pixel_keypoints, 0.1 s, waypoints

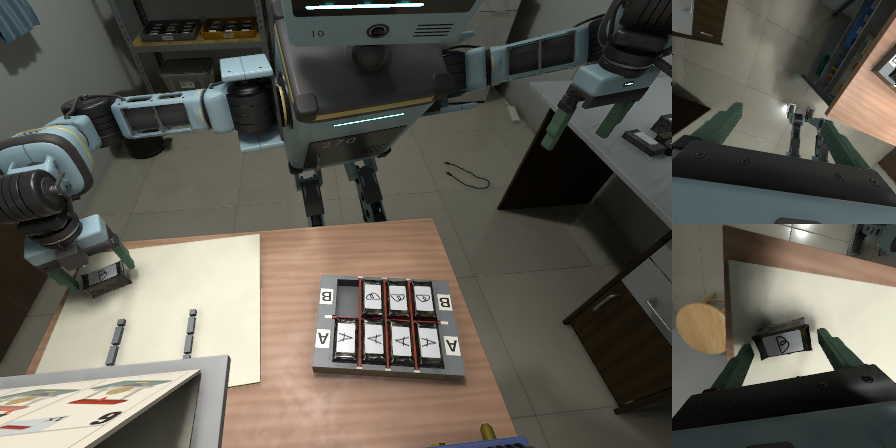R -455 95 643, 0 65 76, 87 -38 32, 89. L 432 -158 593, 0 65 76, -96 22 -19, 110. Base. Camera 595, 0 -65 -76

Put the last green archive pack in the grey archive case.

R228513499240586504291557494 B500501500
